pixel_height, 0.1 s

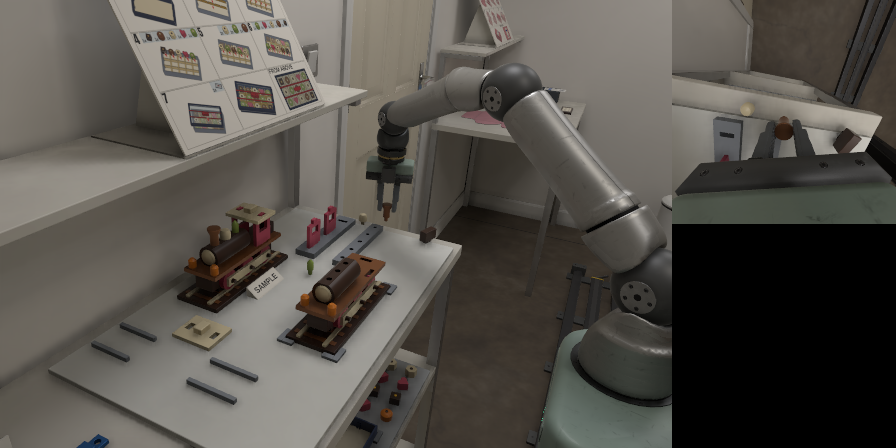R 150 523 1227, 1 100 0, 98 -1 -20, 24. Base. Camera 591, 2 43 90, 100 -4 0

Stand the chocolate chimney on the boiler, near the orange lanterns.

R384199099500494500495
